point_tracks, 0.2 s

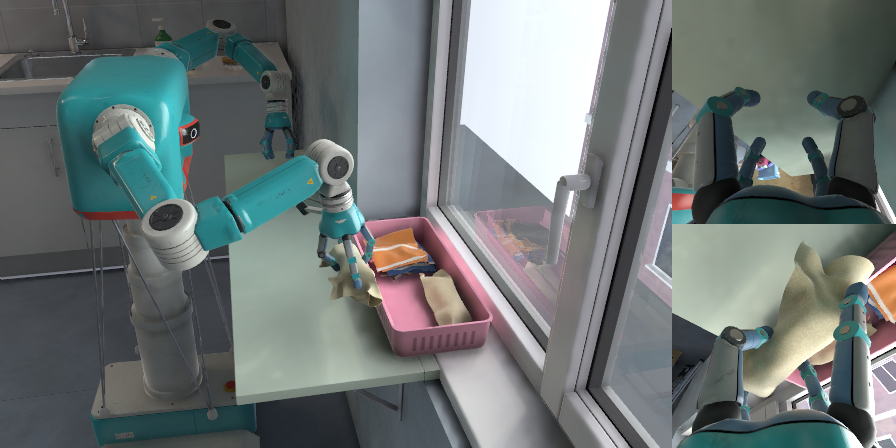R 26 73 1182, 18 86 49, 97 -24 7, 37, tips 0 -24 123, 81 0 120, 0 26 124, -77 0 121. L -169 -208 1848, 5 99 13, 77 -12 62, 69, tips 0 41 123, 42 0 123, 0 -41 123, -41 0 123. Base. Camera 768, -1 -88 -47
0: (337.4, 207.0, 1.124)
1: (333.9, 264.8, 1.180)
2: (362.6, 257.6, 1.184)
3: (0.000, -0.024, 0.123)
4: (0.081, 0.000, 0.120)
5: (0.000, 0.026, 0.124)
6: (-0.077, 0.000, 0.121)
10: (276.4, 113.5, 1.832)
11: (291.0, 153.2, 1.875)
12: (266.4, 154.8, 1.820)
13: (0.000, 0.041, 0.123)
14: (0.042, 0.000, 0.123)
15: (0.000, -0.041, 0.123)
16: (-0.041, 0.000, 0.123)
base: (0.000, 0.000, 0.000)

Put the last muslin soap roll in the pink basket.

0: (349.8, 203.6, 1.129)
1: (351.1, 260.2, 1.186)
2: (372.2, 254.4, 1.189)
3: (0.000, -0.005, 0.114)
4: (0.085, 0.000, 0.117)
5: (0.000, -0.001, 0.110)
6: (-0.075, 0.000, 0.122)
10: (276.3, 113.5, 1.832)
11: (291.0, 153.2, 1.875)
12: (266.2, 154.7, 1.820)
15: (0.000, -0.042, 0.123)
16: (-0.042, 0.000, 0.123)
